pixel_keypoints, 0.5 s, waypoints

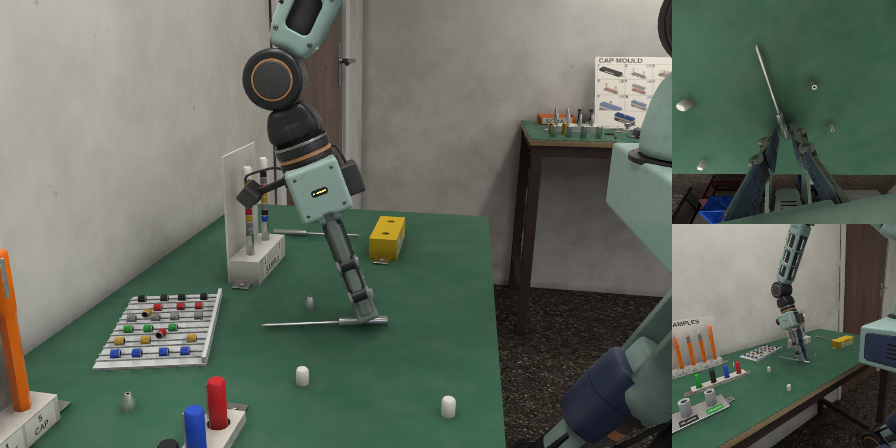R 30 93 752, 35 91 24, -9 -22 97, 22. Base. Camera 340, 0 -96 -29

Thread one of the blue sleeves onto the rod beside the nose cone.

R345485379356652395361632390 B500500500
